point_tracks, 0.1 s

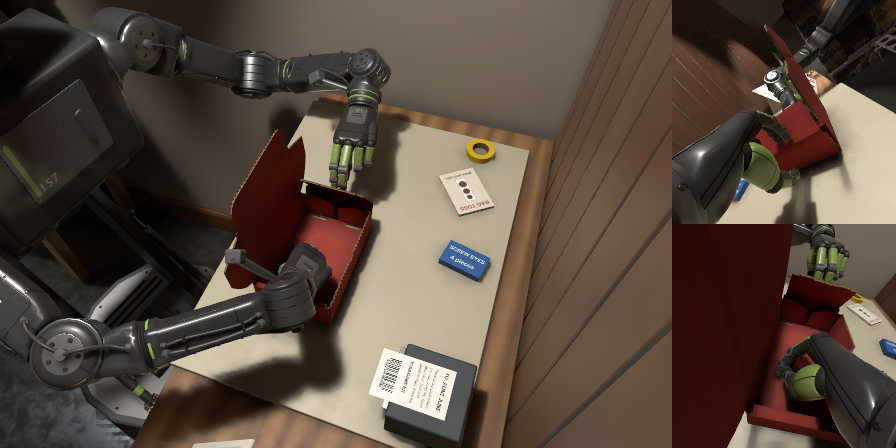R -86 94 1003, -30 36 88, 49 -74 46, 0, tips 14 59 114, 23 51 122, 8 77 121, -10 43 56, -22 42 51. L 12 -86 1051, -9 93 37, 20 -34 92, 47, tips 14 -17 124, 23 -76 125, 6 -81 125, -10 -40 66, -22 -39 59. Base. Camera 895, -3 -58 -81
0: (304.1, 254.6, 0.897)
1: (284.7, 279.1, 0.998)
2: (290.6, 270.5, 1.007)
3: (0.014, 0.059, 0.114)
4: (0.023, 0.051, 0.122)
5: (0.008, 0.077, 0.121)
6: (-0.010, 0.043, 0.056)
7: (-0.022, 0.042, 0.051)
10: (347.9, 115.0, 1.007)
11: (344.8, 173.1, 1.082)
12: (338.1, 182.6, 1.021)
13: (0.014, -0.017, 0.124)
14: (0.023, -0.076, 0.125)
15: (0.006, -0.081, 0.125)
16: (-0.010, -0.040, 0.066)
17: (-0.022, -0.039, 0.059)
base: (0.000, 0.000, 0.000)

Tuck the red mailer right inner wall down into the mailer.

0: (304.5, 259.7, 0.907)
1: (283.8, 284.6, 1.007)
2: (289.7, 276.3, 1.017)
3: (0.017, 0.054, 0.117)
4: (0.022, 0.050, 0.121)
5: (0.006, 0.084, 0.125)
6: (-0.010, 0.044, 0.054)
7: (-0.022, 0.043, 0.050)
10: (347.2, 123.4, 0.992)
11: (343.2, 181.3, 1.069)
12: (333.9, 191.7, 1.004)
13: (0.015, -0.014, 0.124)
14: (0.024, -0.081, 0.125)
15: (0.006, -0.080, 0.125)
17: (-0.021, -0.039, 0.060)
